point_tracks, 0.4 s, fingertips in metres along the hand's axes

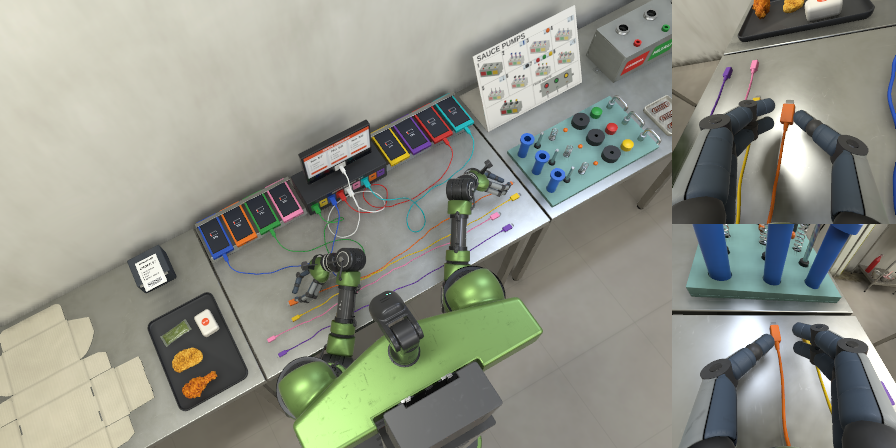R 576 -139 2019, 89 7 44, 29 65 -70, 20, tips 0 -19 146, 12 18 146, -12 17 146. L -123 230 1916, -61 73 29, -43 -62 65, 20, tips 0 19 145, 12 -18 146, -12 -18 147. Base. Camera 2608, -10 -43 -90
0: (474.6, 179.0, 1.966)
1: (499.1, 179.2, 2.033)
2: (504.8, 186.2, 2.005)
3 thumb: (0.000, -0.019, 0.146)
4 index: (0.012, 0.018, 0.146)
5 middle: (-0.012, 0.017, 0.146)
10: (319.6, 267.0, 1.881)
11: (295.1, 288.8, 1.929)
12: (299.9, 297.5, 1.903)
13 thumb: (0.000, 0.019, 0.145)
14 index: (0.012, -0.018, 0.146)
15 middle: (-0.012, -0.018, 0.147)
base: (0.000, 0.000, 0.000)

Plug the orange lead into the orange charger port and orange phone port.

0: (477.6, 179.9, 1.981)
1: (501.7, 179.8, 2.049)
2: (507.4, 186.7, 2.021)
3 thumb: (0.000, -0.020, 0.146)
4 index: (0.012, 0.017, 0.146)
5 middle: (-0.012, 0.018, 0.146)
10: (318.5, 270.9, 1.895)
11: (294.1, 292.4, 1.943)
12: (298.9, 301.1, 1.916)
